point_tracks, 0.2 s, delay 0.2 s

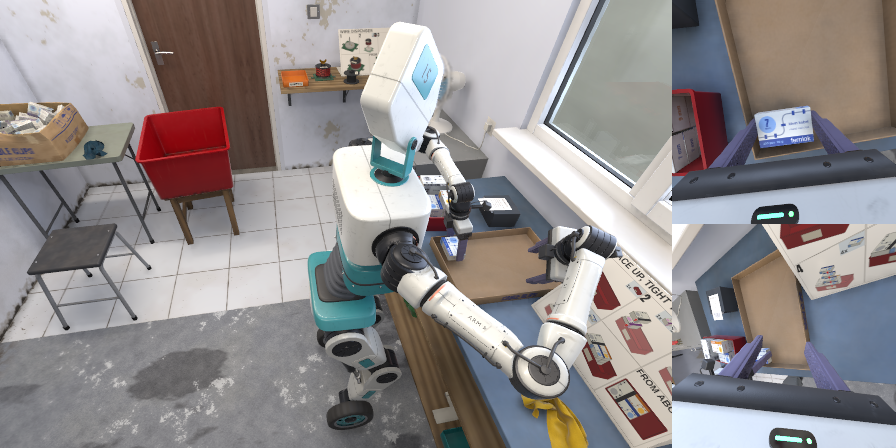R 555 117 957, 7 29 95, -22 94 -27, 78. L 437 86 1251, 15 71 69, 10 68 -73, 93. Base. Camera 955, 1 -73 -68
0: (555.8, 255.9, 0.843)
1: (533.3, 247.8, 0.970)
2: (531.3, 281.6, 0.943)
10: (456.9, 223.0, 1.168)
11: (459.3, 257.9, 1.210)
12: (448.5, 235.4, 1.292)
base: (0.000, 0.000, 0.000)

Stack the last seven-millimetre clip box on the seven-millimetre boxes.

0: (555.8, 255.9, 0.842)
1: (533.3, 247.8, 0.970)
2: (531.2, 281.6, 0.943)
10: (459.2, 211.3, 1.146)
11: (458.4, 246.5, 1.191)
12: (452.7, 225.9, 1.265)
